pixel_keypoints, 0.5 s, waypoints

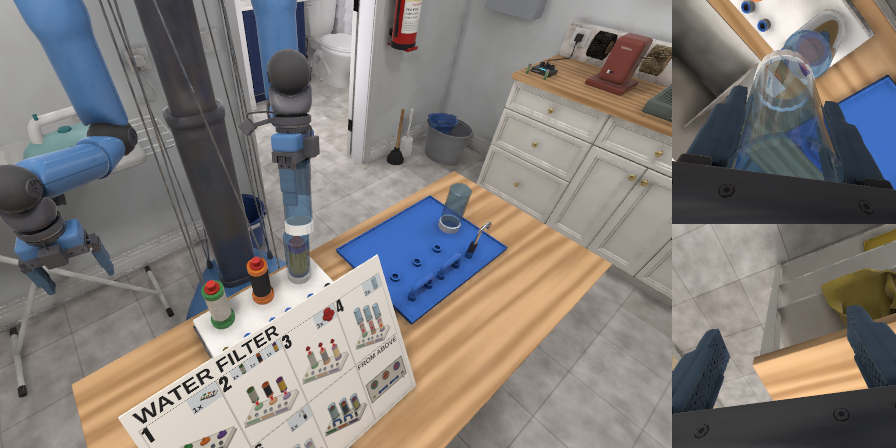R -513 105 710, -2 72 70, 88 -32 35, 94. L -77 -60 706, 2 92 40, 30 -38 87, 57. Base. Camera 727, 2 -72 -70

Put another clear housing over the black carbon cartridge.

R212514500 L415390451423471461417493463 B500500500
